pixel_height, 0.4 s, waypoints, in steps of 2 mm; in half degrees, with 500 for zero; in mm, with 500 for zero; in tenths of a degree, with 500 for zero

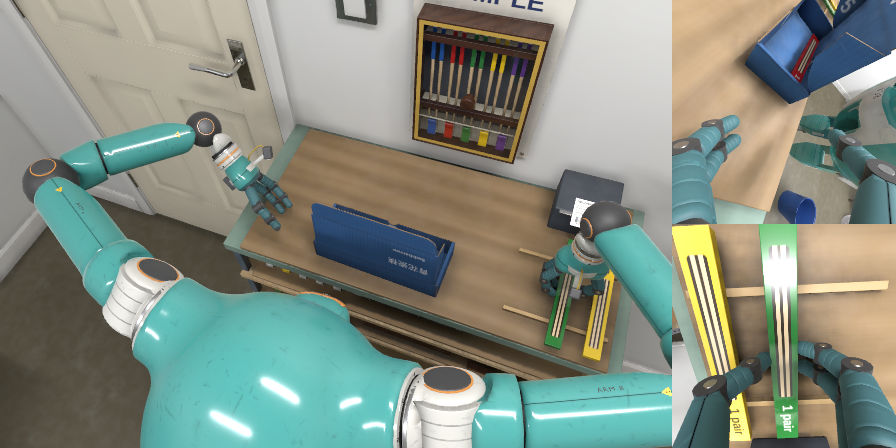R 363 975 463, -1 100 -1, -92 0 39, 25, tips 0 -21 145, 12 21 146, -12 21 147. L -209 923 645, 57 67 -47, 0 -57 -82, 97, tips 0 58 145, 12 -56 147, -12 -56 147. Base. Camera 1855, -8 83 55, 100 9 0

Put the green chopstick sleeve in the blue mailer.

R565288443500500500485t500512496i500490497m500489496 L278213466500500500501t500500500i500500500m500500500 B500500500
